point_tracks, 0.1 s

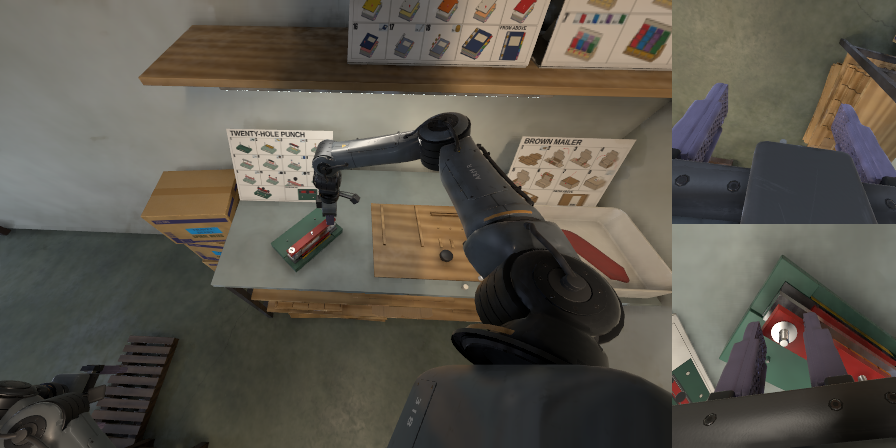R -21 -26 853, 1 53 85, 0 85 -53, 35. L -537 405 525, 0 53 85, 0 -85 53, 94. Base. Camera 811, 0 -53 -85
0: (328.5, 196.3, 0.752)
1: (329.6, 210.4, 0.868)
2: (329.3, 222.3, 0.838)
10: (50.8, 403.3, 0.423)
11: (118.2, 366.9, 0.555)
12: (91.7, 428.2, 0.494)
base: (0.000, 0.000, 0.000)

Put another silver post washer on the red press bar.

0: (328.5, 196.3, 0.752)
1: (329.6, 210.8, 0.867)
2: (329.4, 222.1, 0.839)
10: (51.0, 403.3, 0.423)
11: (118.3, 366.8, 0.555)
12: (91.8, 428.2, 0.494)
